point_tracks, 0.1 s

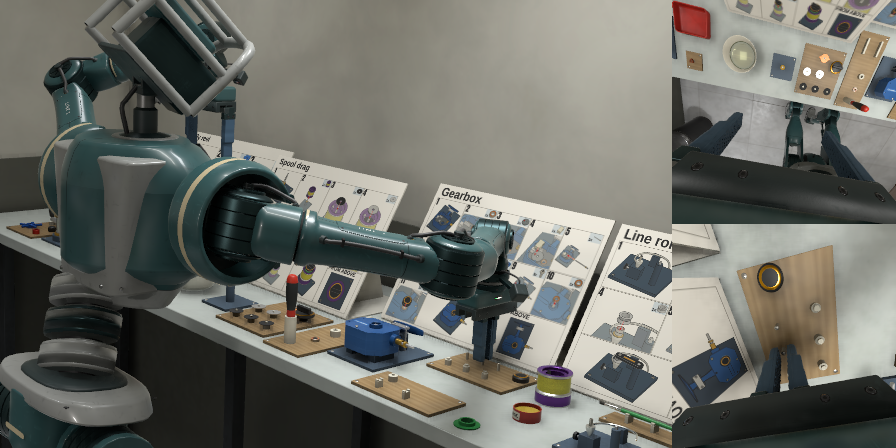R 258 226 1871, -5 98 21, -75 11 -66, 10. L -245 -148 2056, -5 98 20, 64 19 -74, 110. Base. Camera 1416, 5 -98 -20
0: (487.2, 286.1, 1.845)
1: (487.6, 350.4, 1.881)
2: (476.2, 353.6, 1.860)
10: (209.3, 83.8, 2.032)
11: (226.9, 150.9, 2.008)
12: (189.4, 141.9, 2.104)
base: (0.000, 0.000, 0.000)

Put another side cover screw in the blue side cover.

0: (487.3, 285.9, 1.845)
1: (487.1, 350.5, 1.879)
2: (476.8, 353.3, 1.862)
